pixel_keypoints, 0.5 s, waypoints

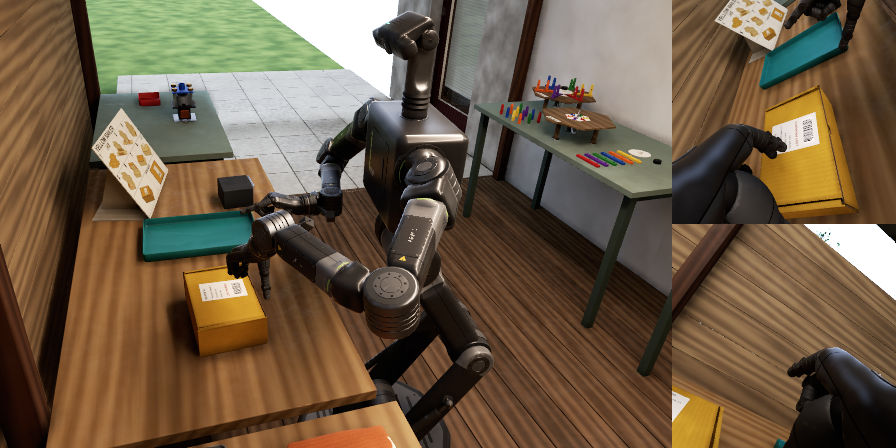R -217 1 1507, -76 65 2, -57 -65 -50, 70, tips 15 -11 123, 15 105 124, 6 43 74, -10 40 66, -22 39 60. L -193 137 1266, -6 87 49, 66 40 -64, 95, tips 15 8 124, 24 -101 126, 6 -102 126, -10 -40 66, -22 -39 60. Base. Camera 1728, 5 -87 -48

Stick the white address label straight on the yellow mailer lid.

R454455498432514499410479496t500499500i500501500m500500499r500501500l500500500 L424532462440620460409581466t500504499i500496498m500496499r501500500l500500500 B500500500
